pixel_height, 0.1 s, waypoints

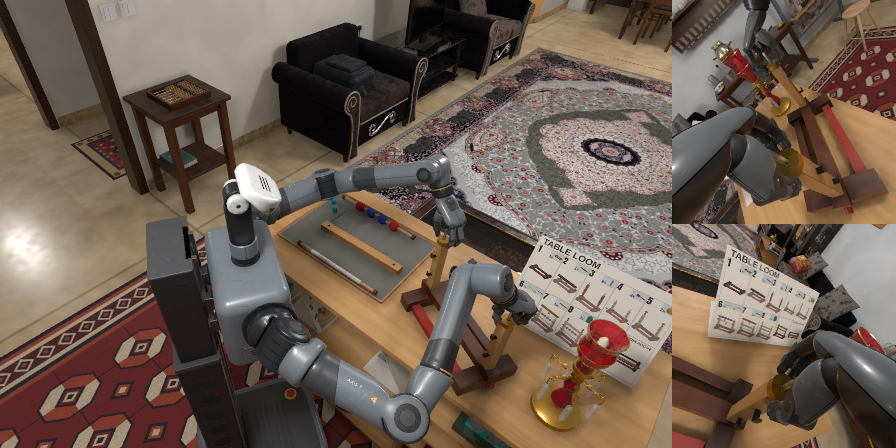R 462 930 691, 0 100 1, 98 0 21, 37, tips 16 20 123, 26 74 124, 6 74 124, -14 43 56. L 353 929 990, 0 100 1, -54 -1 84, 37, tips 17 -21 123, 26 -75 124, 6 -73 124, -14 -43 56. Base. Camera 1223, 1 66 75, 100 -2 0

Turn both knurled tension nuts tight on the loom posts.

R507319293500451500507t500495500i500504500m500505500r500499504 L443237295500451500507t500505500i500496500m500496500r500502504 B501500500
